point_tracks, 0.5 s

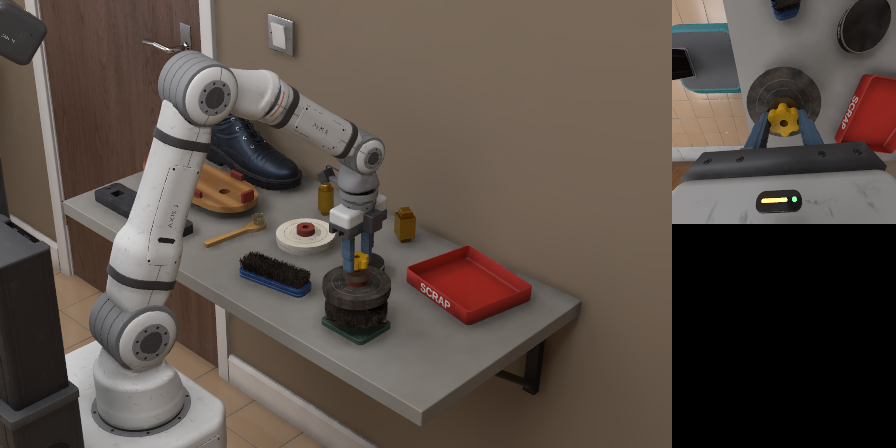R 40 67 1995, -1 88 48, 66 -36 66, 40. Base. Camera 1169, 1 -88 -48
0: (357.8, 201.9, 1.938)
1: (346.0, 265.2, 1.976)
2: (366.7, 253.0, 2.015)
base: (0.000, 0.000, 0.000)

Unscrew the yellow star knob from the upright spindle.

0: (357.2, 200.2, 1.937)
1: (360.5, 264.0, 1.974)
2: (351.7, 251.0, 2.016)
